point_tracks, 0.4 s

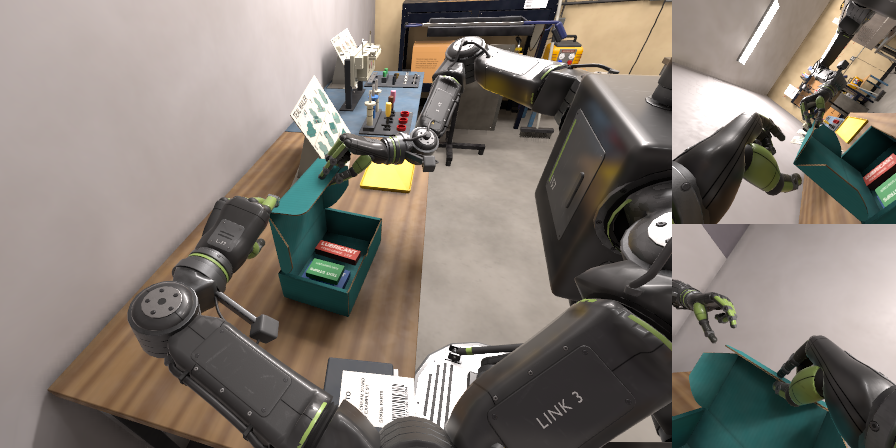R -18 -100 668, -75 65 17, -62 -58 -53, 0, tips 16 36 124, 16 56 127, 7 45 62, -10 43 56, -22 42 51. L -116 -1 529, 9 -8 99, -36 93 10, 37, tips 15 -10 125, 15 -82 125, 6 -43 74, -10 -40 66, -21 -39 60. Base. Camera 592, -5 -77 -63
0: (369.5, 136.6, 0.648)
1: (329.3, 178.8, 0.673)
2: (323.3, 172.6, 0.663)
3: (0.016, 0.036, 0.124)
4: (0.016, 0.056, 0.127)
5: (0.007, 0.045, 0.062)
6: (-0.010, 0.043, 0.056)
7: (-0.022, 0.042, 0.051)
10: (237.9, 229.0, 0.410)
11: (260.2, 238.0, 0.532)
12: (271.9, 206.3, 0.526)
13: (0.015, -0.010, 0.125)
14: (0.015, -0.082, 0.125)
15: (0.006, -0.043, 0.074)
16: (-0.010, -0.040, 0.066)
17: (-0.021, -0.039, 0.060)
base: (0.000, 0.000, 0.000)

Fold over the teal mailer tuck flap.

0: (368.9, 137.2, 0.648)
1: (332.2, 182.8, 0.679)
2: (320.0, 170.6, 0.658)
3: (0.015, 0.025, 0.124)
4: (0.014, 0.074, 0.123)
5: (0.007, 0.044, 0.068)
6: (-0.010, 0.041, 0.061)
7: (-0.022, 0.041, 0.054)
10: (237.8, 229.1, 0.410)
11: (260.1, 238.0, 0.532)
12: (271.8, 206.4, 0.526)
13: (0.015, -0.011, 0.124)
14: (0.015, -0.083, 0.125)
